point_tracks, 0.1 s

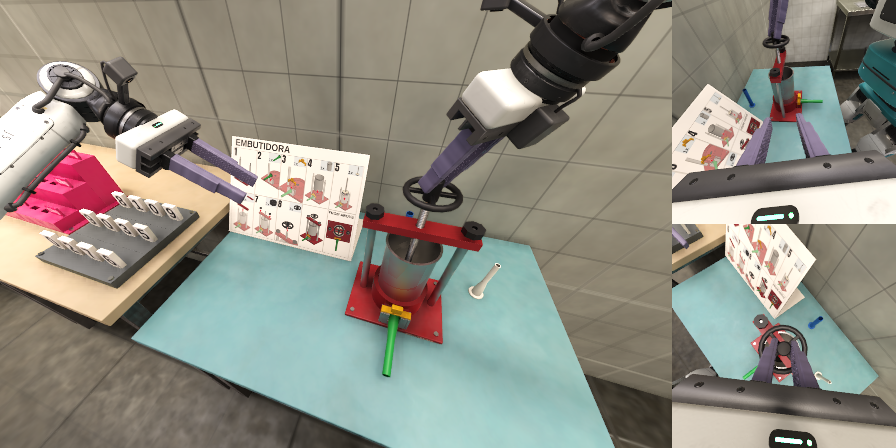R 161 -70 362, -20 41 89, 89 -31 34, 24. L -170 -69 415, 81 48 32, -11 68 -73, 45. Base. Camera 561, 0 -73 -68
0: (497.5, 118.4, 0.255)
1: (424.5, 182.9, 0.355)
2: (444.5, 176.3, 0.370)
10: (175.5, 147.5, 0.377)
11: (235.4, 196.0, 0.392)
12: (249.9, 176.5, 0.439)
base: (0.000, 0.000, 0.000)

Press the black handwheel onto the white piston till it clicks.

0: (495.6, 123.0, 0.259)
1: (429.2, 183.7, 0.362)
2: (438.3, 180.7, 0.369)
